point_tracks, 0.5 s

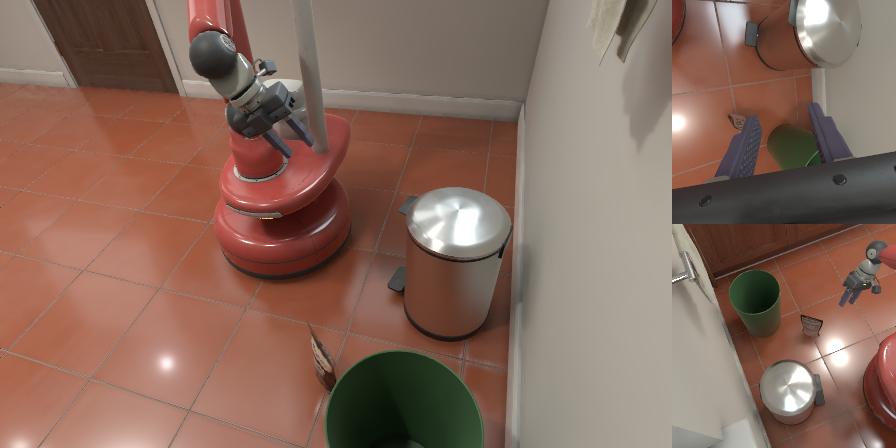R -78 -157 844, 58 57 57, 80 -32 -50, 46. Camera 1084, -9 -73 -68
0: (254.3, 100.0, 0.775)
1: (283.7, 151.2, 0.860)
2: (309.0, 137.5, 0.827)

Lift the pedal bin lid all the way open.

0: (290.3, 151.1, 0.876)
1: (329.2, 184.1, 0.949)
2: (346.6, 165.1, 0.909)
